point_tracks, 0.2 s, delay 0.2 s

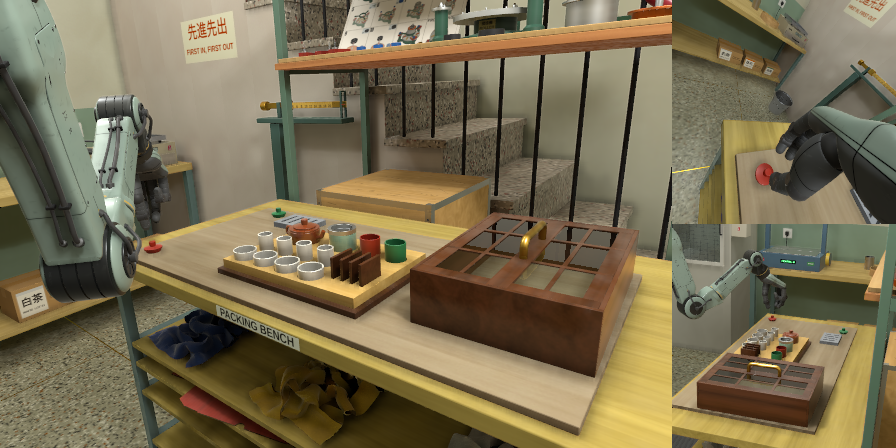R -420 -12 1019, 7 96 29, -17 -27 95, 31, tips 20 31 148, 31 81 150, 8 81 149, -13 49 80. Base. Camera 351, -5 -96 -29
0: (136.6, 164.3, 0.985)
1: (144.2, 220.7, 0.995)
2: (149.4, 214.7, 1.044)
3: (0.020, 0.031, 0.148)
4: (0.031, 0.081, 0.150)
5: (0.008, 0.081, 0.149)
6: (-0.013, 0.049, 0.080)
base: (0.000, 0.000, 0.000)

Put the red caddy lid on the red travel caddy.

0: (137.6, 172.1, 0.990)
1: (145.0, 228.2, 1.001)
2: (149.5, 221.8, 1.049)
5: (0.008, 0.082, 0.149)
6: (-0.013, 0.048, 0.079)
